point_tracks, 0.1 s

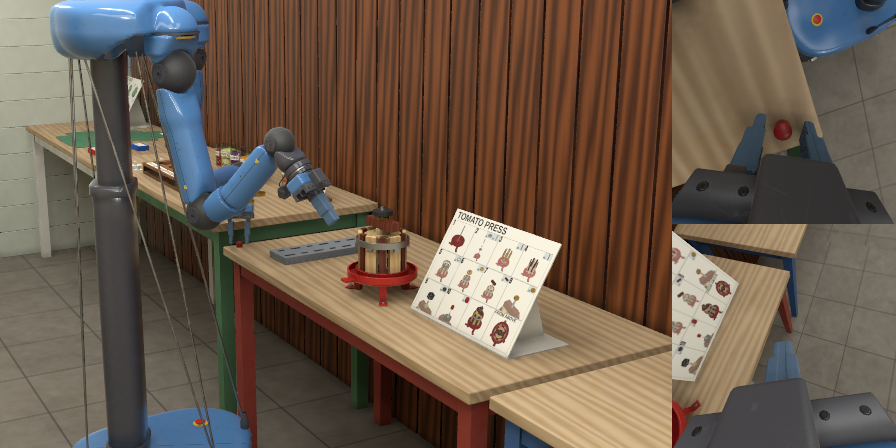R -11 -13 2396, 56 81 -18, -56 21 -80, 0. L -322 54 3388, -1 100 4, -100 -1 1, 42. Base. Camera 1673, 0 -97 -25
0: (302.4, 176.4, 2.417)
1: (332.9, 216.6, 2.404)
2: (328.1, 218.3, 2.388)
10: (238.3, 203.2, 3.383)
11: (228.9, 239.3, 3.389)
12: (247.5, 239.4, 3.388)
base: (0.000, 0.000, 0.000)

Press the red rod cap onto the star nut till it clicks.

0: (302.5, 176.5, 2.417)
1: (333.0, 216.6, 2.404)
2: (328.2, 218.4, 2.388)
10: (238.3, 205.0, 3.385)
11: (229.0, 241.1, 3.390)
12: (247.6, 241.1, 3.390)
